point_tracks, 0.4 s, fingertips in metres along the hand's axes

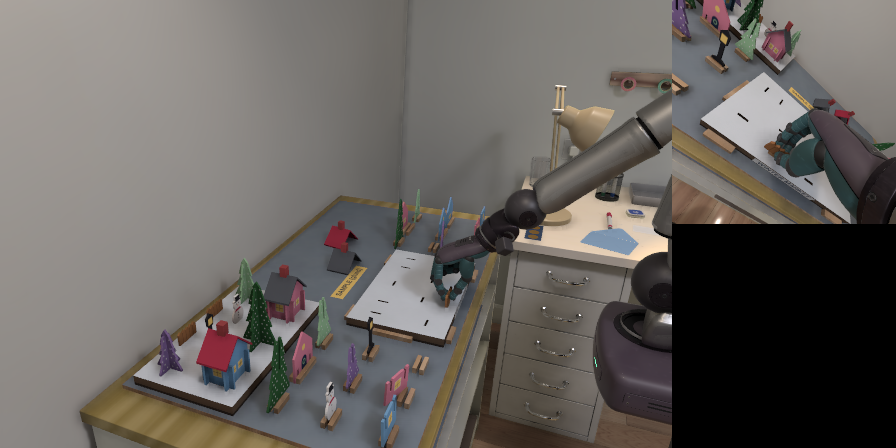R 234 144 1124, -6 91 42, -95 -18 26, 0, tips 15 38 124, 24 53 125, 6 52 125, -10 43 56, -22 42 51. Base. Camera 631, 0 -92 -39
0: (456.3, 240.9, 1.074)
1: (452.1, 293.4, 1.122)
2: (442.5, 291.3, 1.127)
3 thumb: (0.015, 0.038, 0.124)
4 index: (0.024, 0.053, 0.125)
5 middle: (0.006, 0.052, 0.125)
6 ring: (-0.010, 0.043, 0.056)
7 little: (-0.022, 0.042, 0.051)
base: (0.000, 0.000, 0.000)

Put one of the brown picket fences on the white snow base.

0: (455.9, 247.9, 1.080)
1: (452.0, 299.8, 1.128)
2: (442.4, 297.7, 1.133)
3 thumb: (0.017, 0.052, 0.119)
4 index: (0.022, 0.046, 0.122)
5 middle: (0.005, 0.044, 0.121)
6 ring: (-0.010, 0.043, 0.055)
